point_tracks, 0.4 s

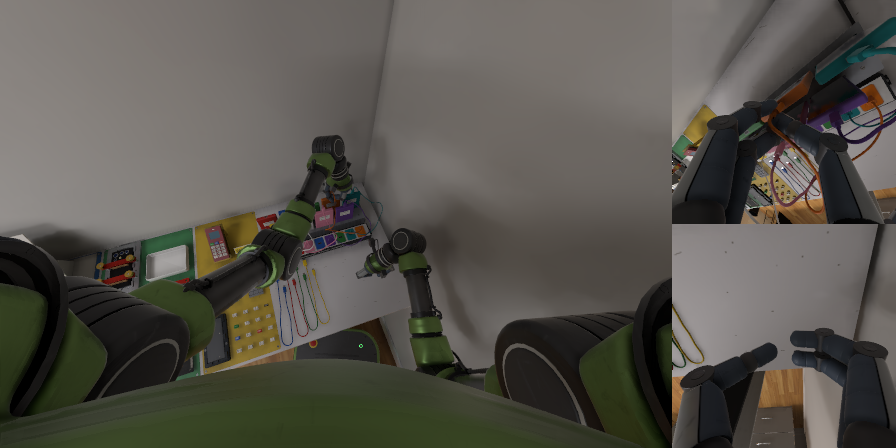R 132 175 869, 0 46 89, 95 -27 15, 13, tips 0 -15 129, 12 15 130, -12 15 130. L -15 -101 922, -24 36 90, 85 53 1, 0, tips 0 -4 140, 12 -15 148, -12 10 139. Base. Head 3 62. Camera 952, 0 -47 -88
0: (377.8, 261.6, 0.763)
1: (368.2, 274.1, 0.867)
2: (376.8, 271.3, 0.871)
3: (0.000, -0.015, 0.129)
4: (0.012, 0.015, 0.130)
5: (-0.012, 0.015, 0.130)
10: (339.0, 179.1, 0.814)
11: (333.2, 197.3, 0.922)
12: (328.7, 194.5, 0.922)
13: (0.000, -0.004, 0.140)
14: (0.012, -0.015, 0.148)
15: (-0.012, 0.010, 0.139)
base: (0.000, 0.000, 0.000)
head: (0.049, 1.080)

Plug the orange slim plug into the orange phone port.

0: (377.8, 261.7, 0.763)
1: (368.1, 274.2, 0.867)
2: (376.8, 271.3, 0.872)
3: (0.000, -0.016, 0.129)
4: (0.012, 0.014, 0.130)
10: (339.1, 179.3, 0.814)
11: (333.3, 197.4, 0.923)
12: (328.8, 194.5, 0.923)
13: (0.000, -0.028, 0.120)
14: (0.012, 0.021, 0.128)
15: (-0.012, 0.023, 0.130)
head: (0.048, 1.079)
